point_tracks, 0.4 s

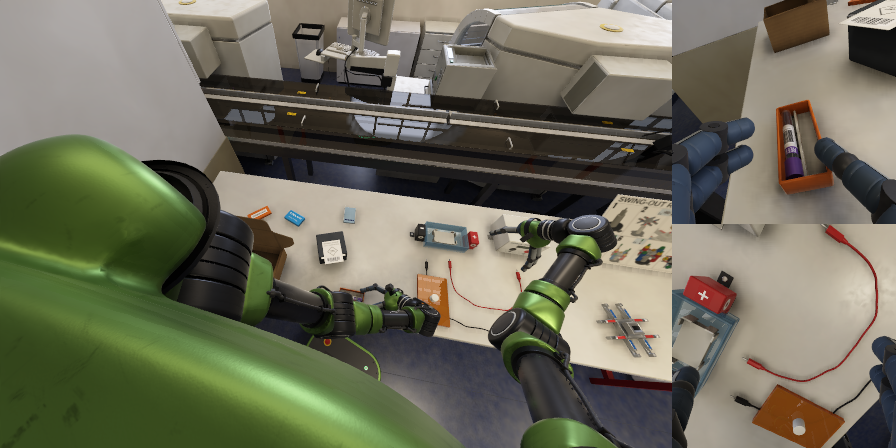R 612 88 788, 0 52 85, 45 76 -47, 126, tips 0 -75 146, 12 74 147, -12 74 147. L 101 282 858, -92 7 38, 28 -57 77, 46, tips 0 32 146, 12 -30 147, -12 -31 147. Base. Camera 931, 0 -52 -85
0: (534.8, 231.4, 0.686)
1: (492.8, 231.9, 0.823)
2: (526.5, 265.8, 0.754)
3: (0.000, -0.075, 0.146)
4: (0.012, 0.074, 0.147)
5: (-0.012, 0.074, 0.147)
10: (393.4, 298.5, 0.812)
11: (363.0, 289.7, 0.883)
12: (359.8, 303.8, 0.832)
13: (0.000, 0.032, 0.146)
14: (0.012, -0.030, 0.147)
15: (-0.012, -0.031, 0.147)
base: (0.000, 0.000, 0.000)

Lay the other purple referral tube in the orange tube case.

10: (394.1, 282.6, 0.770)
11: (362.2, 276.2, 0.843)
12: (359.4, 291.6, 0.792)
13: (0.000, 0.033, 0.145)
14: (0.012, -0.032, 0.147)
15: (-0.012, -0.032, 0.146)
